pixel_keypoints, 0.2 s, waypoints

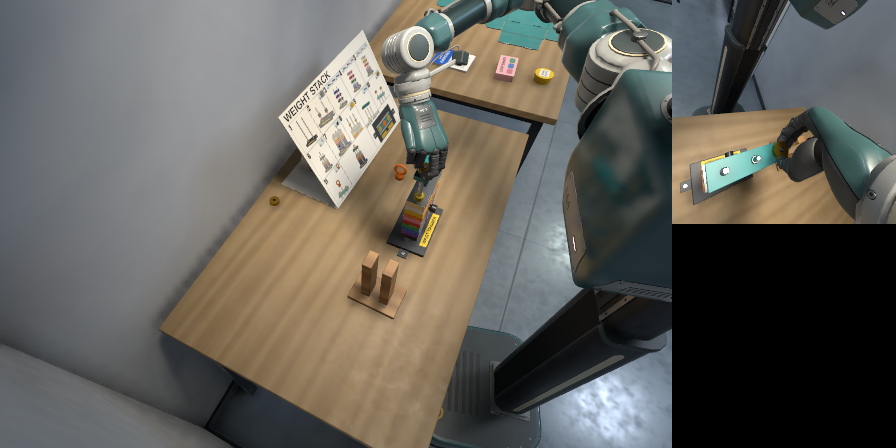R 181 -116 789, 5 57 82, 32 77 -55, 16, tips 7 32 123, 20 63 125, 5 61 124, -10 43 56, -22 42 51. Base. Camera 868, -4 -57 -82

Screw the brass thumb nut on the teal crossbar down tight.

R597344499586407494590418504t515546472i500474488m500478488r500500500l501500500 B500500500
